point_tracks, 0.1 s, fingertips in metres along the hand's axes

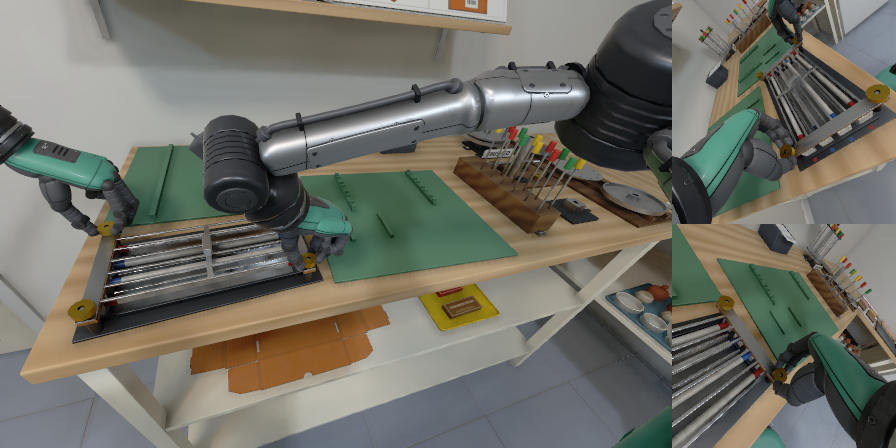R -41 50 427, -10 76 64, 70 -40 59, 15, tips 14 29 124, 24 60 125, 6 60 125, -10 43 56, -22 42 51. L -356 3 435, -11 77 63, -93 15 -34, 15, tips 17 -29 124, 24 -59 124, 7 -61 125, -10 -43 56, -22 -42 51. Base. Head -22 25. Camera 1185, 10 -77 -63
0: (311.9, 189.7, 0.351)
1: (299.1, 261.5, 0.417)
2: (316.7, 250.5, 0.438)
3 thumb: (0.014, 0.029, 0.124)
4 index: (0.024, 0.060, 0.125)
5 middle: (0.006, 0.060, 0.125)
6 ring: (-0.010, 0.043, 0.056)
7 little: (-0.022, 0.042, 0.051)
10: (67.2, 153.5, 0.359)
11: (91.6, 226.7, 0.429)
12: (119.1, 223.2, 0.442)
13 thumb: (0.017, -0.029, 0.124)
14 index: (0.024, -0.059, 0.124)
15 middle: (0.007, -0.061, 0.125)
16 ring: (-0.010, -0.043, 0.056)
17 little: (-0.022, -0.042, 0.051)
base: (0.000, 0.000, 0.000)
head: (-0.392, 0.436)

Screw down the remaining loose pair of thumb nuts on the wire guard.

0: (310.9, 188.5, 0.352)
1: (301.7, 256.7, 0.424)
2: (314.6, 253.4, 0.432)
3 thumb: (0.019, 0.046, 0.119)
4 index: (0.022, 0.052, 0.122)
5 middle: (0.006, 0.052, 0.122)
6 ring: (-0.010, 0.043, 0.055)
7 little: (-0.021, 0.041, 0.051)
10: (68.5, 153.1, 0.361)
11: (99.3, 224.0, 0.436)
12: (112.8, 225.3, 0.437)
13 thumb: (0.015, -0.046, 0.119)
14 index: (0.023, -0.053, 0.123)
15 middle: (0.006, -0.054, 0.122)
16 ring: (-0.010, -0.043, 0.055)
17 little: (-0.022, -0.041, 0.051)
head: (-0.389, 0.435)
